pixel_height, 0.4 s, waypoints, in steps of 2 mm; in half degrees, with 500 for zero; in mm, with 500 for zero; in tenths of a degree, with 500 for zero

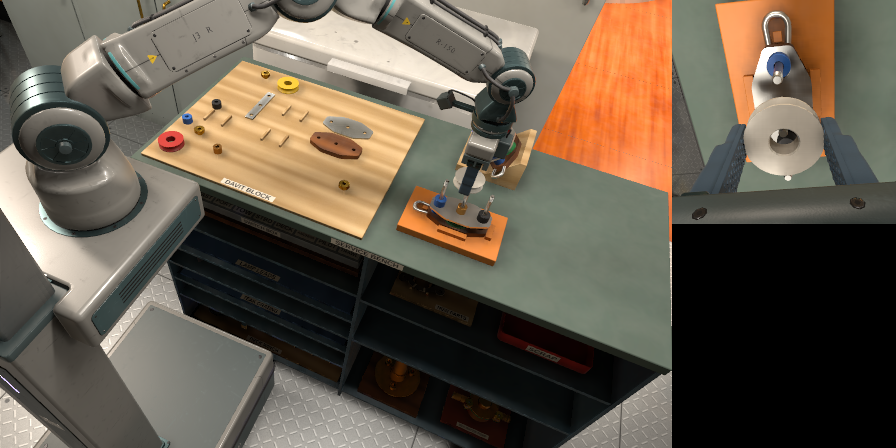R 305 638 678, 0 100 -1, 41 0 91, 55. Base. Camera 1585, 6 76 65, 100 -7 0

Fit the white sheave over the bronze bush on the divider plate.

R464194452494500488490 B500500500
